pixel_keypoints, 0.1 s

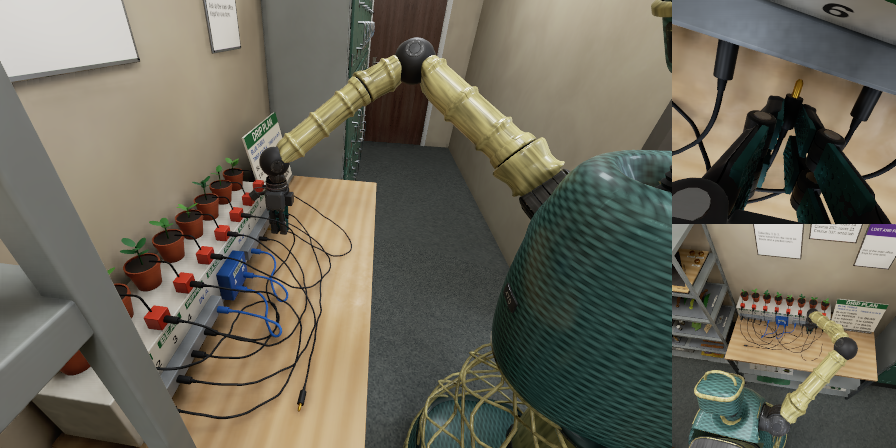R -186 11 1024, -3 83 55, 12 -54 83, 12. Base. Camera 652, 3 -83 -55

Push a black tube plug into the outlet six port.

R438456500440505505442500495 B500500500
